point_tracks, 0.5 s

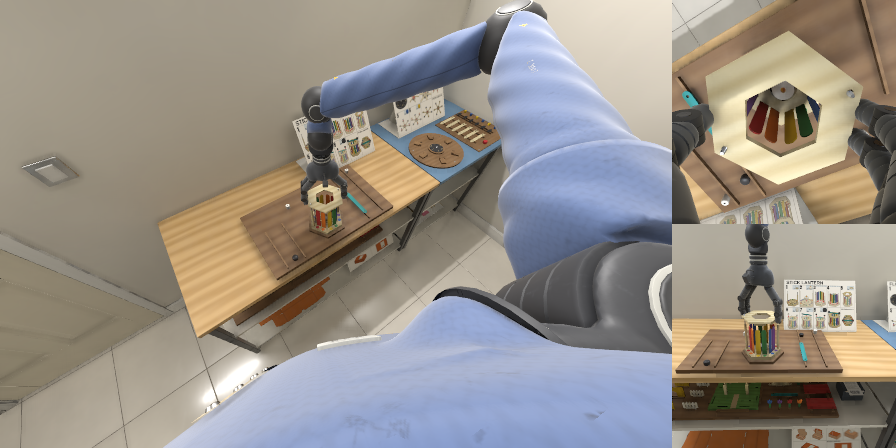R -45 -108 918, 1 57 82, -100 8 -5, 126, tips 0 -76 177, 15 73 178, -15 72 178. Base. Head -20 55. Camera 890, 0 -57 -82
0: (321.8, 172.2, 0.819)
1: (342.0, 193.8, 0.921)
2: (304.6, 196.7, 0.914)
3: (0.000, -0.076, 0.177)
4: (0.015, 0.073, 0.178)
5: (-0.015, 0.072, 0.178)
base: (0.000, 0.000, 0.000)
head: (-0.346, 0.962)

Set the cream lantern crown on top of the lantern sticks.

0: (322.1, 174.9, 0.830)
1: (340.2, 196.0, 0.932)
2: (307.0, 198.6, 0.925)
3: (0.000, -0.055, 0.179)
4: (0.015, 0.056, 0.180)
5: (-0.015, 0.053, 0.180)
head: (-0.344, 0.961)
